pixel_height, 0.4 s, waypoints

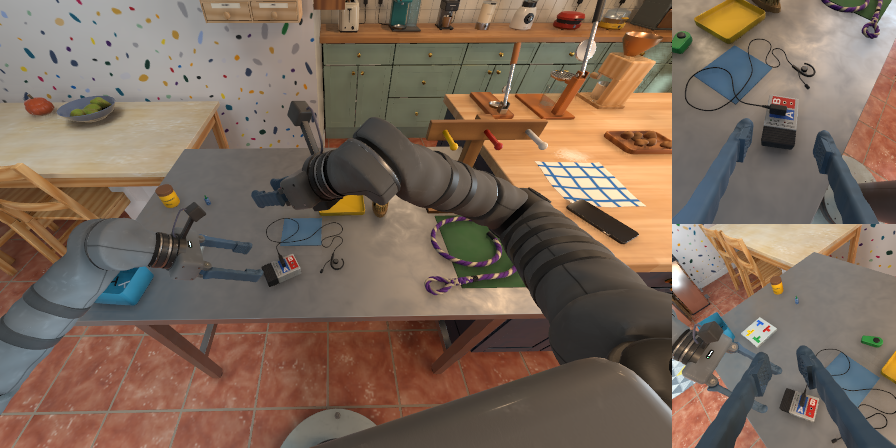R -123 318 370, -68 57 46, 59 5 81, 30. L -201 502 342, 64 69 34, 47 0 -88, 71. Camera 606, 0 74 68, 100 0 0

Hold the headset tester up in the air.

R262247238492518481500 L262267057500499501500
